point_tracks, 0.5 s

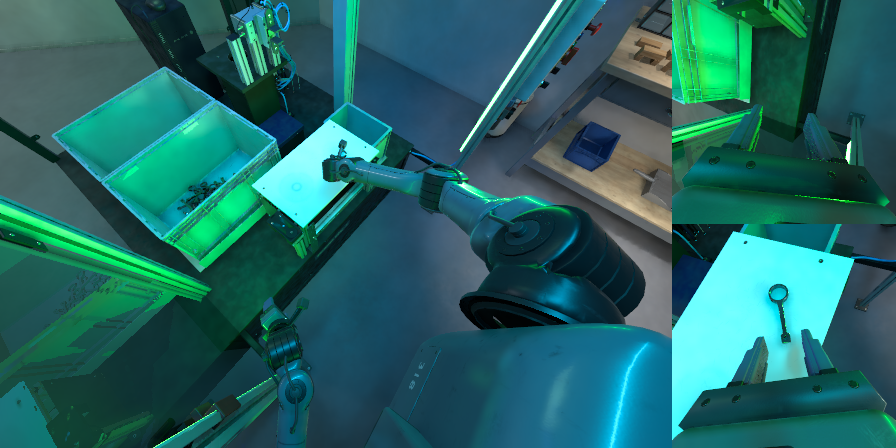R 12 -232 1023, 10 -27 96, 99 14 -7, 48. L -179 258 753, -31 -9 95, 59 76 26, 59. Base. Camera 895, 0 -42 -91
0: (334.8, 167.5, 0.908)
1: (329.6, 164.9, 1.025)
2: (346.2, 167.0, 1.021)
10: (279.3, 328.7, 0.639)
11: (283.8, 318.1, 0.763)
12: (266.6, 300.3, 0.742)
base: (0.000, 0.000, 0.000)

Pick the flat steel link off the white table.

0: (335.6, 168.3, 0.933)
1: (330.2, 165.5, 1.050)
2: (346.4, 167.4, 1.045)
10: (279.4, 328.8, 0.639)
11: (283.9, 318.1, 0.763)
12: (266.6, 300.3, 0.742)
